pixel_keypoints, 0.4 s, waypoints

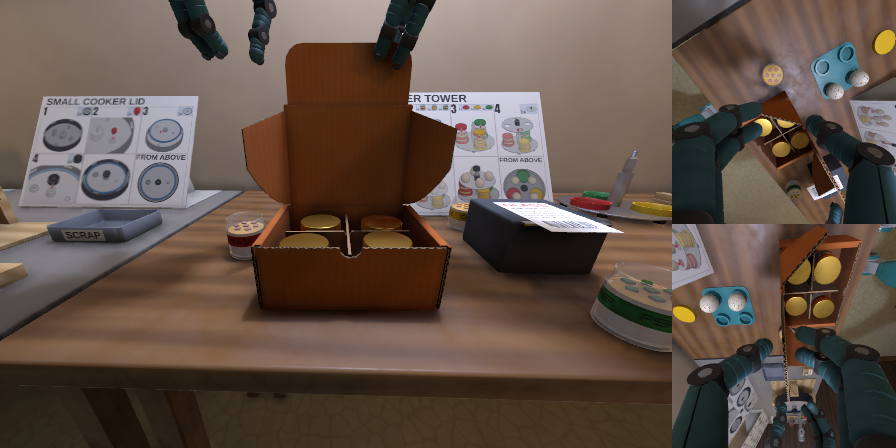R 64 -206 291, -34 88 33, -1 34 -94, 21, tips 0 -20 146, 12 19 147, -12 18 147. L -116 -206 277, 1 89 46, 54 -39 75, 42, tips 0 30 145, 12 -29 146, -12 -29 147. Base. Head 2 21. Camera 177, 0 -93 -36

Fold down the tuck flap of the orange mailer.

R598100501550251481553240523t500507500i500492500m500493500 L373082502421239506372225492t500500500i500500500m500500500 B500500500 E503500
